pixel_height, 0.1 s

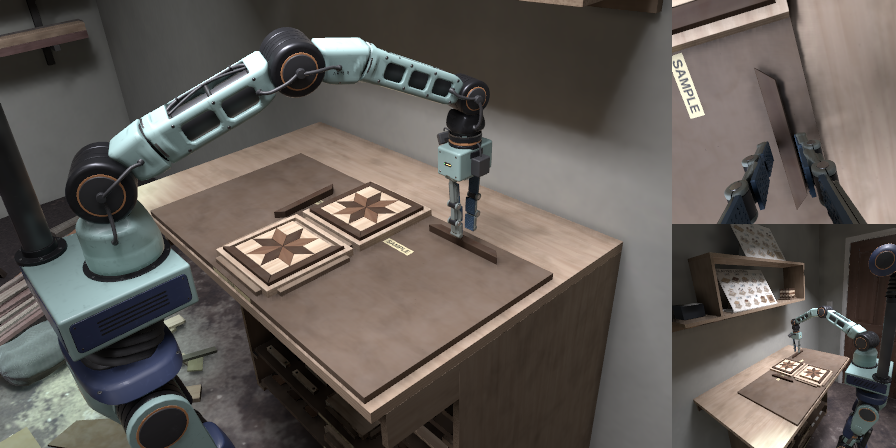R 205 666 1107, -1 100 -1, 80 1 60, 29. Base. Camera 736, -5 50 86, 100 10 0

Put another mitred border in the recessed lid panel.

R463223069500500499500 B500500500
